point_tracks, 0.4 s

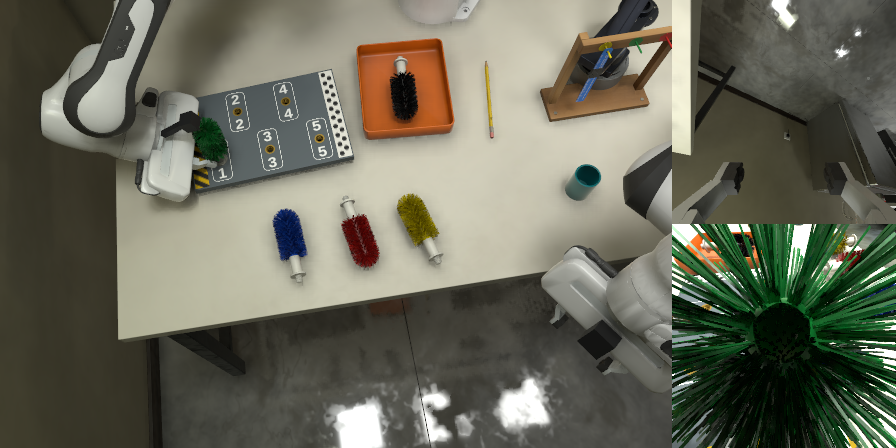R -230 -129 1100, 87 18 45, 0 93 -36, 17. L 340 162 824, -29 56 78, 67 70 -26, 70. Camera 1013, -6 -37 -93
0: (143.0, 137.0, 1.046)
1: (210.5, 144.0, 1.106)
2: (208.9, 161.9, 1.093)
10: (642.2, 300.8, 0.730)
11: (608.2, 365.9, 0.812)
12: (557.4, 316.7, 0.835)

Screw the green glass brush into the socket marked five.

0: (145.2, 162.3, 1.025)
1: (206.6, 149.5, 1.101)
2: (212.8, 164.2, 1.089)
10: (642.3, 300.6, 0.730)
11: (608.1, 365.6, 0.812)
12: (557.4, 316.4, 0.835)
